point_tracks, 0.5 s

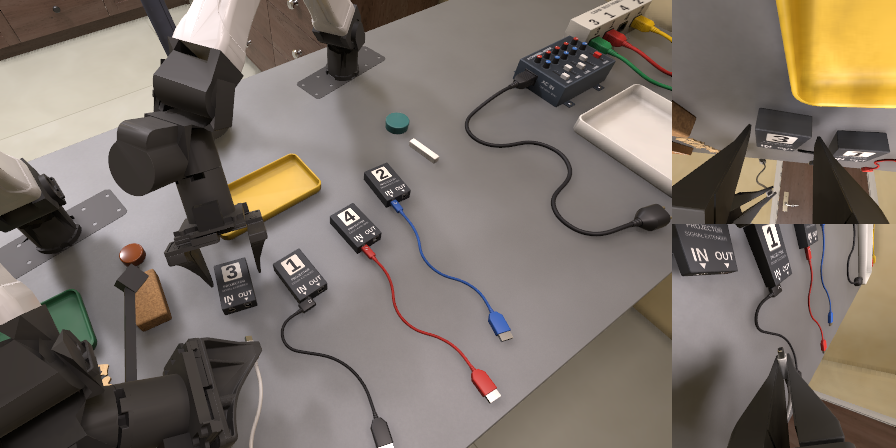R -95 139 468, 75 6 66, 52 -68 -52, 7. L -140 65 585, 23 94 26, 95 -28 16, 63. Camera 535, 0 -58 -81
0: (132.7, 366.6, 0.389)
1: (243.7, 355.5, 0.475)
2: (253.7, 342.8, 0.462)
10: (206.1, 186.6, 0.553)
11: (262.5, 261.8, 0.592)
12: (202.8, 279.6, 0.578)

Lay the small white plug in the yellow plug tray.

0: (131.8, 306.0, 0.413)
1: (235.0, 317.6, 0.498)
2: (243.2, 306.4, 0.490)
10: (227.0, 154.7, 0.529)
11: (287.5, 232.9, 0.568)
12: (226.9, 254.9, 0.547)
